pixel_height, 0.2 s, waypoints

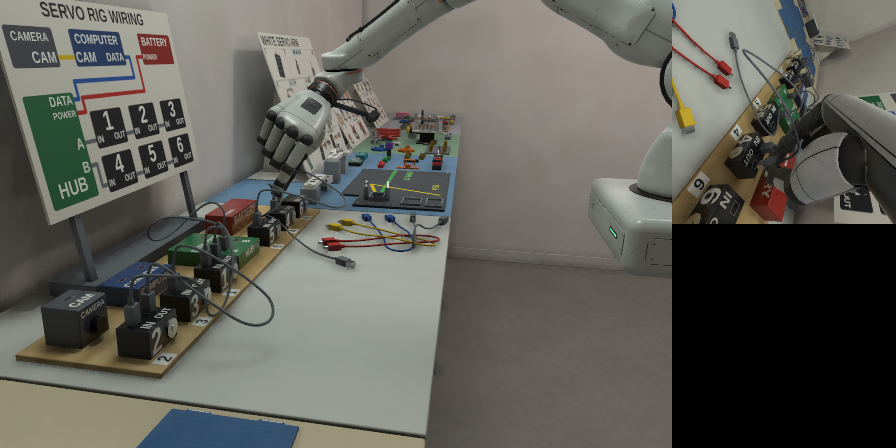R -117 249 1169, -50 87 1, -16 -8 -98, 0, tips 33 60 174, 31 90 180, 8 53 98, -14 52 85, -30 52 79. Base. Camera 344, 0 28 96, 100 -1 0

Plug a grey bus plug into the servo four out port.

R276182091488493499500t499513495i499485496r500499501l501500500 B500500500
